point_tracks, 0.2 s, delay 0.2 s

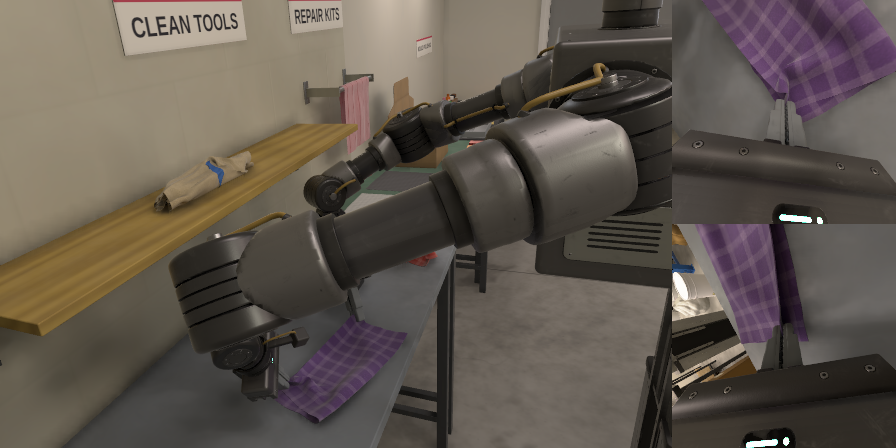R 47 203 1097, 29 95 -13, -65 30 70, 2. L -99 290 917, 28 57 77, 4 80 -60, 2. Base. Camera 637, -8 -92 -38
0: (340.4, 262.9, 1.113)
1: (359.9, 314.3, 1.090)
2: (353.2, 315.9, 1.105)
10: (254.5, 357.1, 0.825)
11: (281.0, 386.3, 0.911)
12: (281.2, 374.6, 0.924)
base: (0.000, 0.000, 0.000)

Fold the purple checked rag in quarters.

0: (340.2, 263.4, 1.115)
1: (359.7, 314.6, 1.092)
2: (353.5, 316.2, 1.106)
10: (254.8, 357.0, 0.826)
11: (281.2, 385.7, 0.913)
12: (281.4, 375.0, 0.925)
